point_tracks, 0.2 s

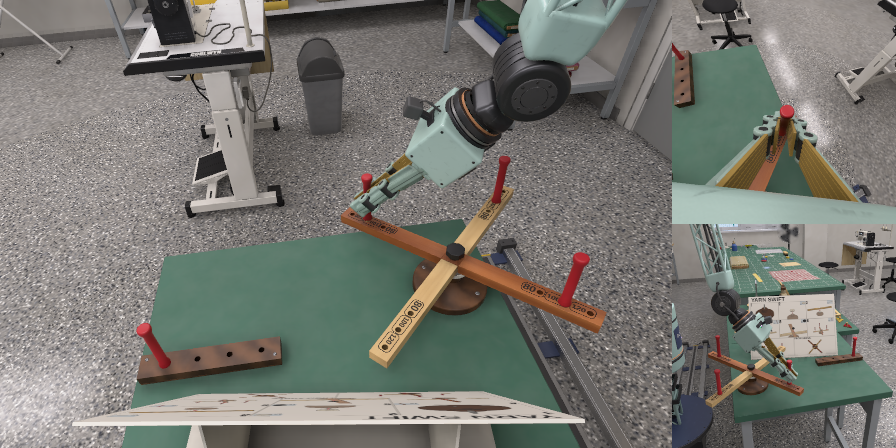R 55 -42 790, -57 43 70, 34 -65 68, 12. Camera 623, -5 -73 -68
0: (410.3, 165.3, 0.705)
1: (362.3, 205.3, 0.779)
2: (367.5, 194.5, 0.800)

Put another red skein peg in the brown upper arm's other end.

0: (409.8, 171.2, 0.714)
1: (362.8, 209.5, 0.789)
2: (367.2, 200.3, 0.807)
